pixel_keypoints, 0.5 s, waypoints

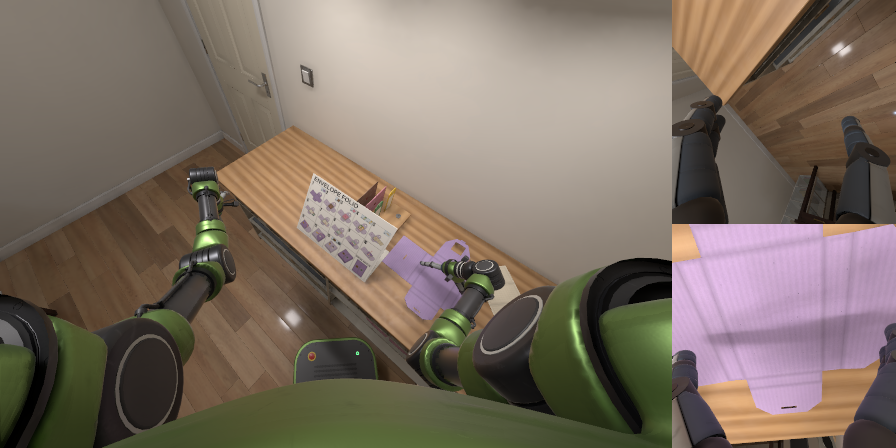R 441 233 928, 4 51 86, 71 59 -38, 126, tips 0 -100 129, 12 101 129, -12 103 128. L -478 -59 955, -19 10 98, 1 100 -10, 126, tips 0 75 145, 12 -74 147, -12 -74 147. Base. Camera 1776, 0 -53 -85

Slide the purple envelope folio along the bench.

R612566504585565502618599504t500497498i500501499m500499500 L378470500 B500500500
